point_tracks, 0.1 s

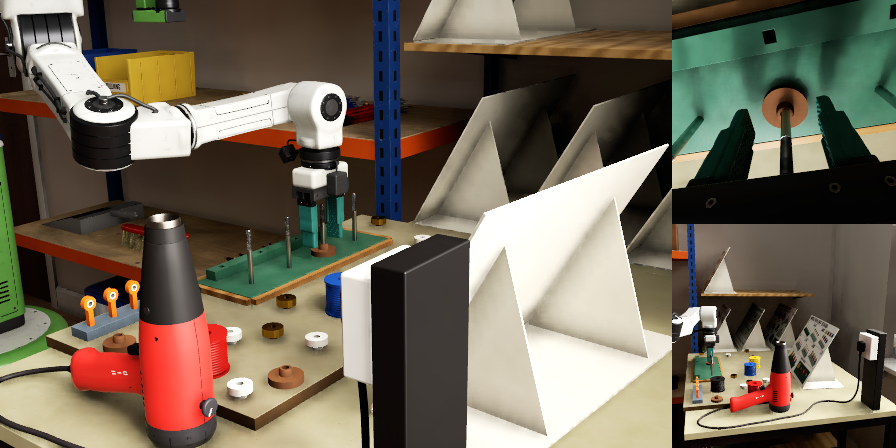R -23 19 1452, 3 96 28, 62 -24 75, 58. Base. Camera 484, -3 -96 -28
0: (319.2, 165.8, 1.418)
1: (307.1, 239.9, 1.423)
2: (335.5, 228.6, 1.481)
base: (0.000, 0.000, 0.000)

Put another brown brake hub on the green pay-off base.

0: (317.4, 138.6, 1.400)
1: (305.0, 213.7, 1.405)
2: (334.3, 203.4, 1.462)
